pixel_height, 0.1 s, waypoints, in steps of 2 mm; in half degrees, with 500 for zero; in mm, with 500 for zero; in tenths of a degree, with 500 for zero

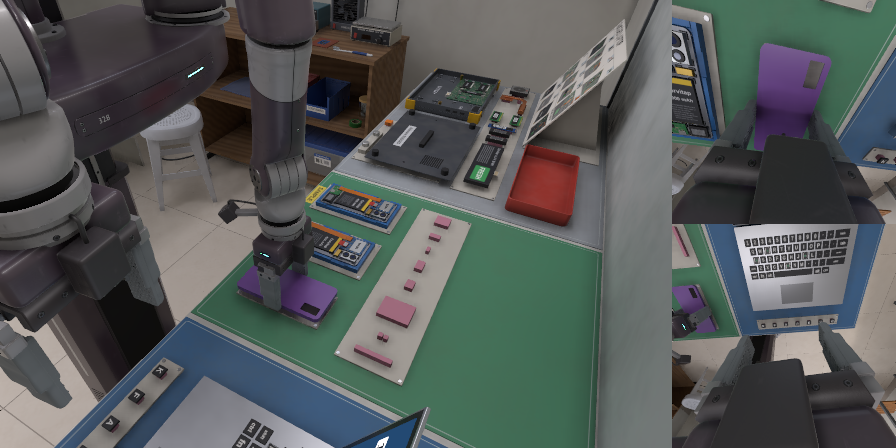R -186 296 213, 0 100 0, -37 0 -93, 94. L -70 530 488, 0 100 0, -46 0 -89, 74. Base. Camera 1362, 2 63 78, 100 -2 0

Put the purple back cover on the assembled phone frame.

R101333533500500500500 L286278420500501500498 B500499499
